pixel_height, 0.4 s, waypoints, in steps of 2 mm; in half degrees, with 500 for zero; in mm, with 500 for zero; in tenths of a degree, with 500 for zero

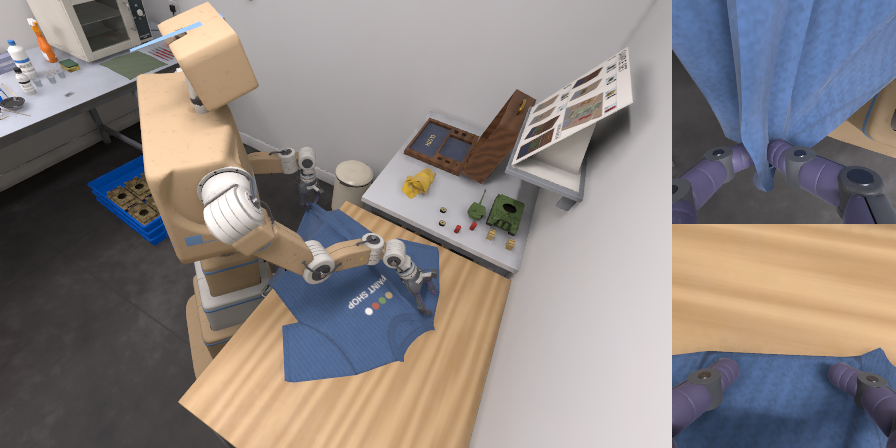R 412 968 538, 66 71 -26, -36 0 -93, 60, tips 0 -38 146, 0 38 147. L -6 1023 978, 9 99 -10, -73 0 -68, 0, tips 0 -4 142, 0 -21 144. Base. Camera 1795, 8 75 66, 99 -10 0

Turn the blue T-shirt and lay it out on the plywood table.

R429302407500500500501t500500500i500500500 Lt500476482i500540478 B500500500
